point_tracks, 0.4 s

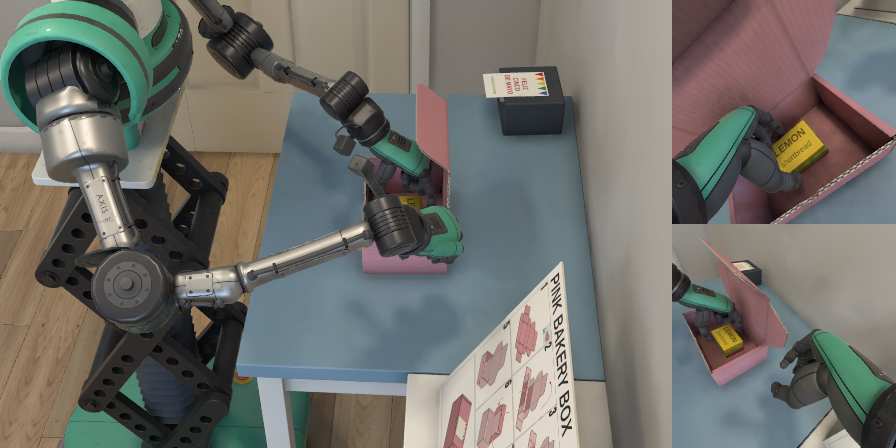R 118 34 1552, -17 42 89, 87 -36 34, 12, tips 15 28 124, 15 66 125, 7 43 74, -10 40 66, -21 39 60. L 118 -31 1776, 3 78 62, -98 -10 17, 42, tips 14 -7 125, 15 -85 126, 7 -44 66, -10 -42 58, -22 -41 53. Base. Camera 2080, -5 -74 -67
0: (436.6, 210.9, 1.445)
1: (406.3, 250.6, 1.546)
2: (424.8, 242.4, 1.557)
3: (0.015, 0.028, 0.124)
4: (0.015, 0.066, 0.125)
5: (0.007, 0.043, 0.074)
6: (-0.010, 0.040, 0.066)
7: (-0.021, 0.039, 0.060)
10: (406.2, 144.9, 1.702)
11: (386.8, 202.6, 1.781)
12: (423.6, 206.1, 1.771)
13: (0.014, -0.007, 0.125)
14: (0.015, -0.085, 0.126)
15: (0.007, -0.044, 0.066)
16: (-0.010, -0.042, 0.058)
17: (-0.022, -0.041, 0.053)
base: (0.000, 0.000, 0.000)

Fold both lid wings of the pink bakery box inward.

0: (436.6, 210.9, 1.445)
1: (406.4, 250.6, 1.546)
2: (424.8, 242.5, 1.557)
4: (0.015, 0.067, 0.125)
5: (0.007, 0.044, 0.074)
10: (406.1, 141.5, 1.697)
11: (386.4, 199.4, 1.777)
12: (423.7, 203.0, 1.766)
13: (0.015, -0.007, 0.125)
14: (0.015, -0.086, 0.126)
15: (0.007, -0.043, 0.073)
16: (-0.010, -0.041, 0.064)
17: (-0.022, -0.040, 0.058)
